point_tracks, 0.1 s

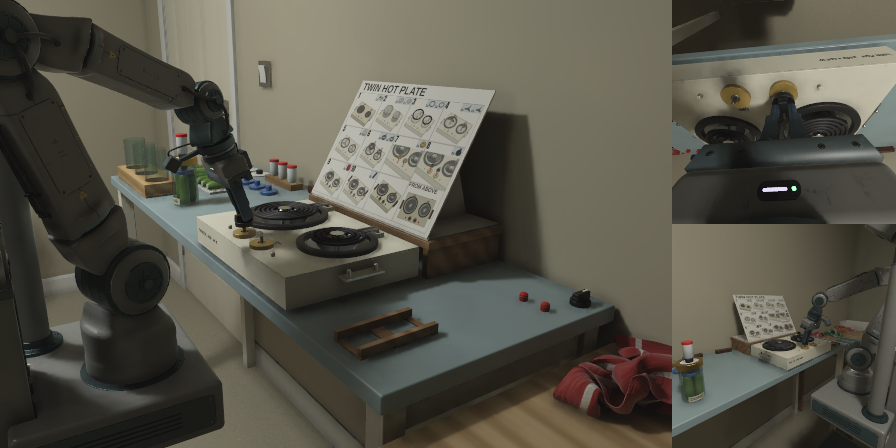R -176 -22 1096, 28 85 44, -54 -24 80, 11. Base. Camera 412, 0 -96 -29
0: (220.0, 155.2, 1.043)
1: (246.7, 213.3, 1.083)
2: (240.0, 209.7, 1.109)
base: (0.000, 0.000, 0.000)

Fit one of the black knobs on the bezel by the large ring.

0: (220.0, 157.4, 1.044)
1: (245.6, 214.7, 1.089)
2: (241.3, 212.3, 1.105)
